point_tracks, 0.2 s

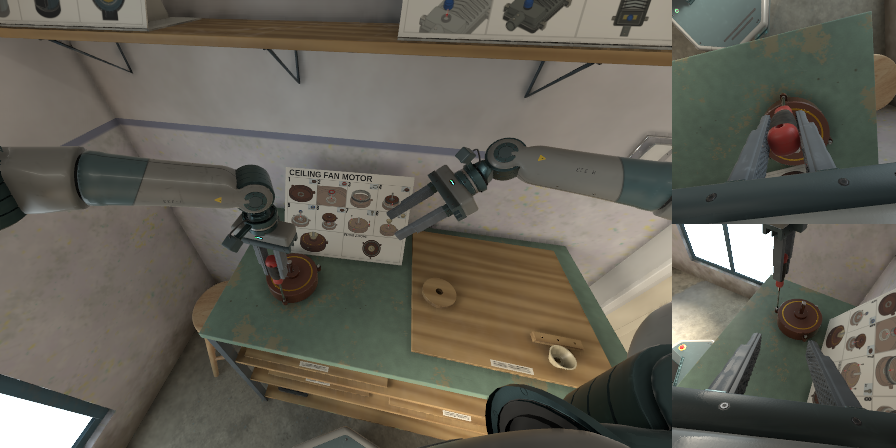R 148 -1 621, -78 51 37, -13 -70 70, 60. L -154 119 650, 0 71 71, -96 -19 19, 33. Base. Camera 1587, 0 -71 -70
0: (441.7, 195.7, 0.577)
1: (401.0, 234.8, 0.592)
2: (391.2, 211.8, 0.649)
10: (265.9, 238.4, 0.565)
11: (265.3, 267.4, 0.655)
12: (284.3, 272.1, 0.645)
base: (0.000, 0.000, 0.000)

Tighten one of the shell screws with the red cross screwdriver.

0: (441.5, 195.6, 0.577)
1: (400.9, 234.8, 0.593)
2: (391.1, 211.8, 0.649)
10: (266.1, 239.8, 0.569)
11: (271.0, 265.3, 0.665)
12: (279.1, 276.3, 0.641)
